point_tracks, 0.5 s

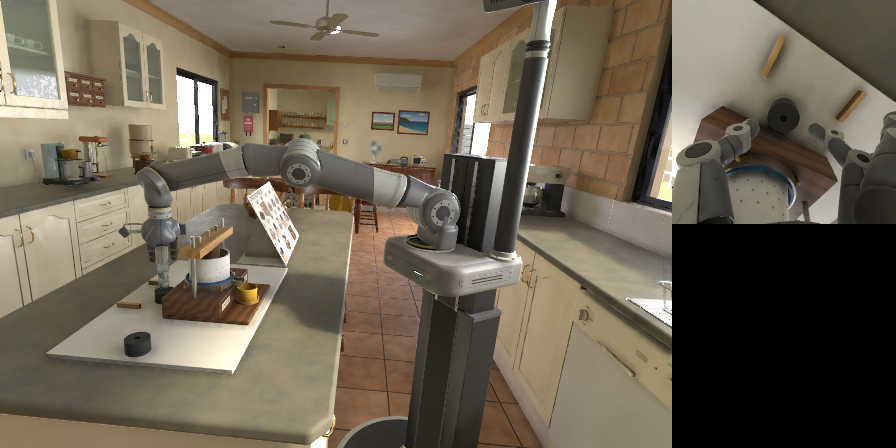R -496 149 1094, -5 97 24, -40 -24 88, 67, tips 0 -46 176, 30 125 157, 0 44 178, -30 125 157. Base. Camera 1426, 5 -97 -24
0: (160.3, 234.6, 1.064)
1: (162.7, 280.4, 1.055)
2: (162.8, 269.3, 1.132)
3: (0.000, -0.046, 0.176)
4: (0.030, 0.125, 0.157)
5: (0.000, 0.044, 0.178)
6: (-0.030, 0.125, 0.157)
base: (0.000, 0.000, 0.000)

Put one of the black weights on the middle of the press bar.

0: (160.3, 237.7, 1.066)
1: (162.6, 283.5, 1.057)
2: (163.0, 272.1, 1.135)
3: (0.000, -0.047, 0.176)
4: (0.030, 0.124, 0.157)
6: (-0.030, 0.124, 0.158)
